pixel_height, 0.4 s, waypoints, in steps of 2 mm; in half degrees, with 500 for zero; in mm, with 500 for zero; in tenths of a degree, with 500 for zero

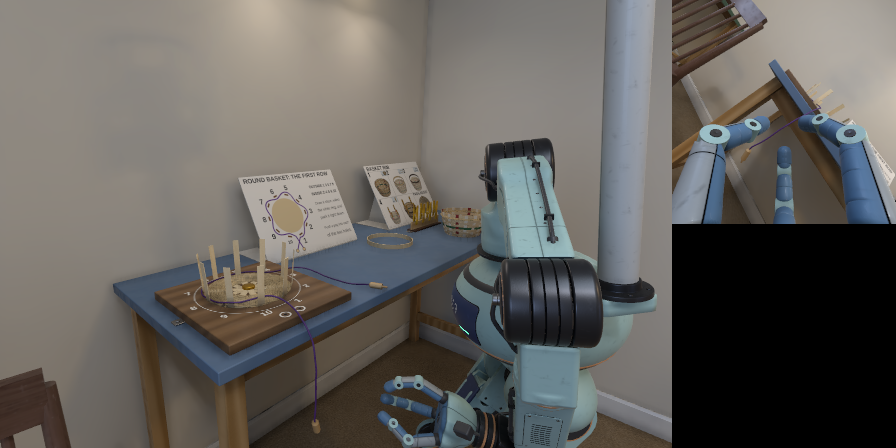R 95 470 586, -96 -17 23, 28 -45 85, 39, tips 0 -27 147, 24 13 146, -24 14 147. Base. Camera 1198, 0 23 97, 100 0 0

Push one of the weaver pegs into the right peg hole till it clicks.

R367416328505503487498t500500499i500500501m501499500 B500500500
